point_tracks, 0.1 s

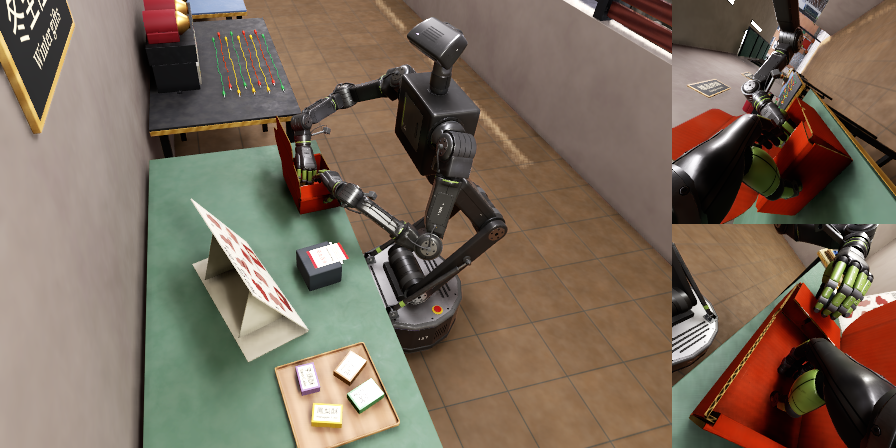R -112 -168 1900, -16 75 64, 34 65 -68, 29, tips 15 24 124, 21 66 124, 4 70 126, -13 70 122, -27 72 109. L -41 -121 1759, -46 34 82, 13 94 -32, 63, tips 15 -7 124, 21 -85 126, 4 -86 125, -12 -86 122, -27 -88 109. Base. Camera 1198, 3 -73 -68
0: (310.1, 153.8, 1.824)
1: (304.3, 176.1, 1.917)
2: (308.0, 183.5, 1.884)
3: (0.015, 0.024, 0.124)
4: (0.021, 0.066, 0.124)
5: (0.004, 0.070, 0.126)
6: (-0.013, 0.070, 0.122)
7: (-0.027, 0.072, 0.109)
10: (339.1, 175.3, 1.661)
11: (325.0, 200.1, 1.746)
12: (322.2, 179.0, 1.773)
13: (0.015, -0.007, 0.124)
14: (0.021, -0.085, 0.126)
15: (0.004, -0.086, 0.125)
16: (-0.012, -0.086, 0.122)
17: (-0.027, -0.088, 0.109)
base: (0.000, 0.000, 0.000)

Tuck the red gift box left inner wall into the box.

0: (310.3, 156.1, 1.832)
1: (304.4, 177.5, 1.927)
2: (308.4, 185.6, 1.893)
3: (0.015, 0.024, 0.125)
4: (0.022, 0.073, 0.126)
7: (-0.028, 0.072, 0.109)
10: (335.7, 172.7, 1.667)
11: (323.6, 199.8, 1.747)
12: (319.8, 180.0, 1.779)
13: (0.015, -0.008, 0.124)
14: (0.021, -0.086, 0.126)
15: (0.004, -0.085, 0.125)
